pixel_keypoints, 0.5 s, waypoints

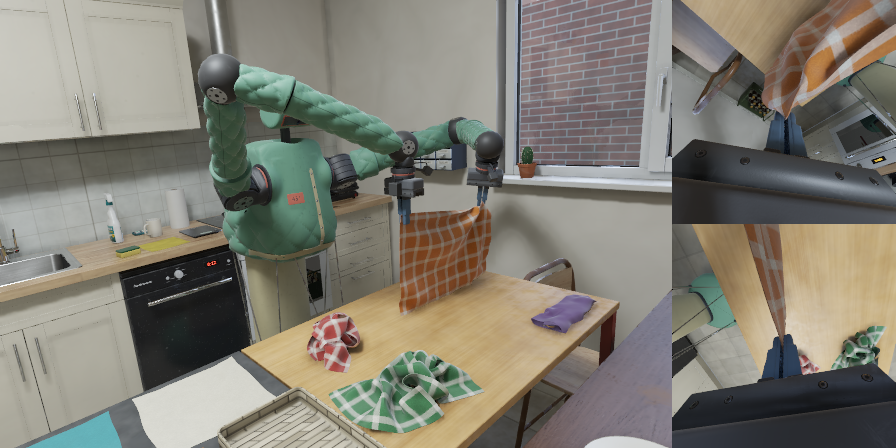R 198 -12 1225, 7 97 24, 63 14 -76, 2. L 498 -71 1459, 4 87 48, -96 -10 27, 3. Base. Camera 707, -8 -97 -23

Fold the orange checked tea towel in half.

R579457479575517482579518488 L662443487649489489659492489 B500500500
